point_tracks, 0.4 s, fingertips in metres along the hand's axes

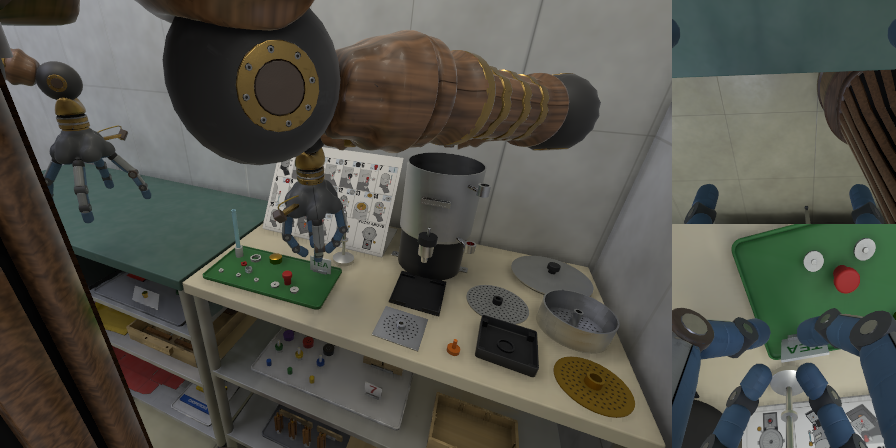R -48 59 810, 3 85 52, -20 -50 84, 38, tips 0 -29 179, 29 0 179, 0 29 179, -29 0 179. L -620 -68 873, -2 88 47, 94 -14 31, 195, tips 0 110 179, 110 0 179, 0 -110 179, -110 0 179. Base. Camera 548, 2 -89 -46
0: (311.9, 203.5, 0.748)
1: (317.0, 254.2, 0.785)
2: (313.4, 240.7, 0.834)
3 thumb: (0.000, -0.029, 0.179)
4 index: (0.029, 0.000, 0.179)
5 middle: (0.000, 0.029, 0.179)
6 ring: (-0.029, 0.000, 0.179)
10: (83.2, 152.2, 0.817)
11: (144.4, 192.5, 0.906)
12: (49.0, 202.0, 0.841)
13 thumb: (0.000, 0.110, 0.179)
14 index: (0.110, 0.000, 0.179)
15 middle: (0.000, -0.110, 0.179)
16 ring: (-0.110, 0.000, 0.179)
base: (0.000, 0.000, 0.000)

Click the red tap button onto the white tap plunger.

0: (285.2, 212.5, 0.772)
1: (288.7, 262.4, 0.803)
2: (286.9, 249.6, 0.854)
6 ring: (-0.030, 0.000, 0.179)
10: (83.2, 152.2, 0.817)
11: (144.4, 192.5, 0.906)
12: (49.1, 202.1, 0.841)
